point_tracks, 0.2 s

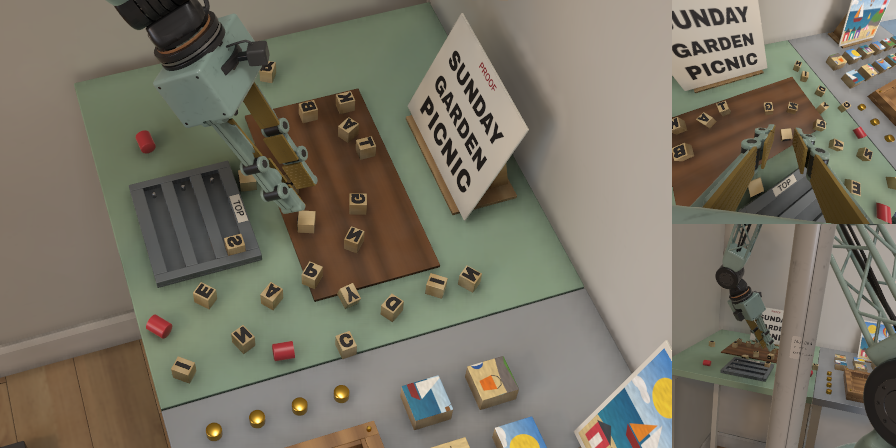R -59 -53 1510, 49 69 53, -32 71 -63, 37. Camera 1274, 1 -58 -81
0: (244.3, 118.0, 1.446)
1: (298.7, 169.5, 1.528)
2: (284.2, 198.6, 1.493)

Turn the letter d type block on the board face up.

0: (230.9, 134.6, 1.447)
1: (295.5, 174.9, 1.526)
2: (285.8, 206.3, 1.491)
